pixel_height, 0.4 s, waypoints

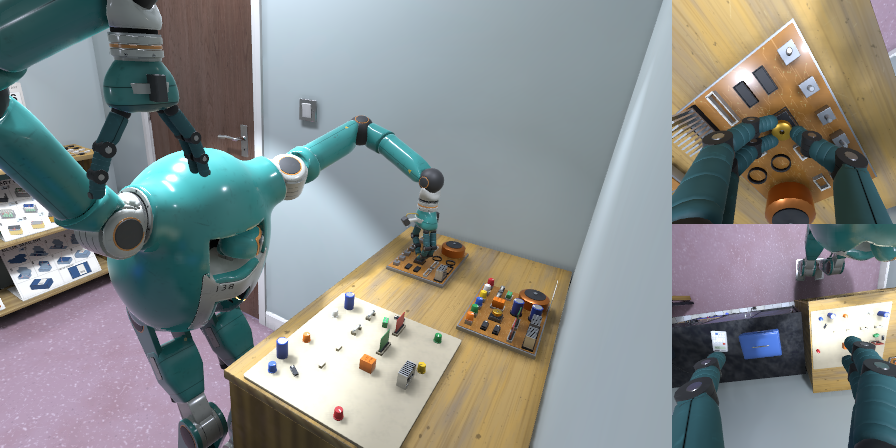R -241 176 542, 0 100 0, 61 0 79, 126, tips 0 -75 146, 12 74 147, -12 74 147. L 294 578 1136, 0 100 0, -34 0 94, 12, tips 0 15 145, 12 -15 146, -12 -13 146. Base. Camera 624, 2 40 92, 100 -5 0

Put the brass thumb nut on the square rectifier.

R152174448 L420253044500503500488t500489496i500510497m500507497 B500500500
